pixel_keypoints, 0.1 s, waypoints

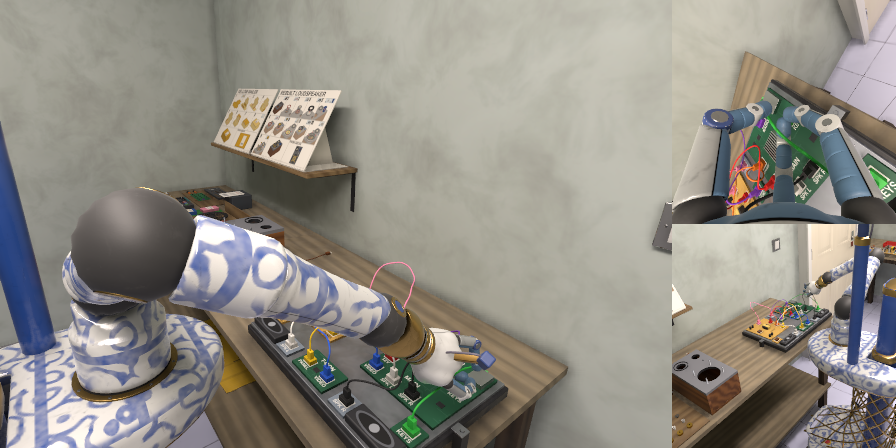R 227 265 658, 66 53 53, -61 79 -3, 11, tips 0 -24 147, 7 3 146, -7 4 146. Base. Camera 588, 2 -94 -33

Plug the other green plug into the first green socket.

R593691501633717504623735504t500500501i498499499m501499500 B500500500
